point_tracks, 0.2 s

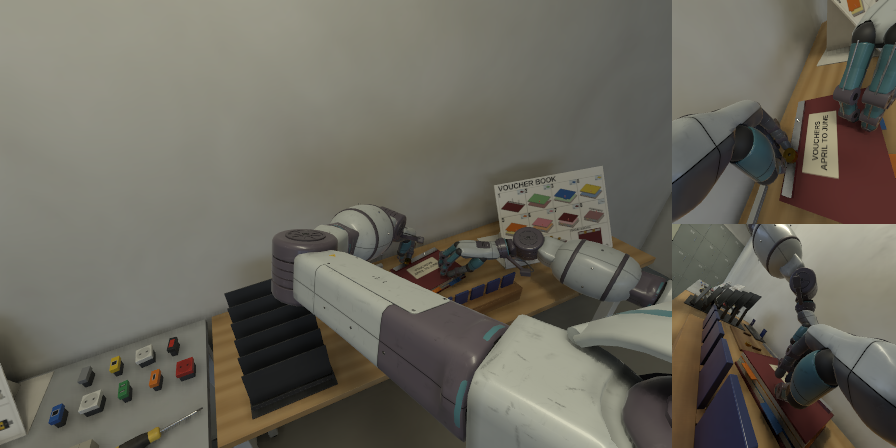R 377 157 1066, -48 65 59, -85 -51 -12, 7, tips 22 44 152, 33 71 155, 9 72 154. L 247 124 1141, 8 83 56, -47 52 -71, 2, tips 14 -52 149, 32 -81 155, 8 -68 151. Base. Camera 822, -10 -83 -55
0: (473.3, 248.3, 0.995)
1: (450.2, 271.7, 1.067)
2: (443.8, 267.8, 1.064)
3: (0.022, 0.044, 0.152)
4: (0.033, 0.071, 0.155)
5: (0.009, 0.072, 0.154)
10: (405.1, 230.2, 1.074)
11: (402.6, 259.2, 1.133)
12: (404.5, 255.6, 1.149)
13: (0.014, -0.052, 0.149)
14: (0.032, -0.081, 0.155)
15: (0.008, -0.068, 0.151)
base: (0.000, 0.000, 0.000)

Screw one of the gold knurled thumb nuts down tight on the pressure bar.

0: (472.8, 250.4, 0.998)
1: (451.2, 274.5, 1.072)
2: (442.0, 268.8, 1.067)
3: (0.021, 0.032, 0.156)
4: (0.034, 0.071, 0.155)
5: (0.009, 0.071, 0.154)
10: (407.5, 231.2, 1.071)
11: (405.1, 260.2, 1.130)
12: (407.6, 257.1, 1.143)
13: (0.024, -0.068, 0.143)
14: (0.031, -0.062, 0.149)
15: (0.008, -0.062, 0.149)
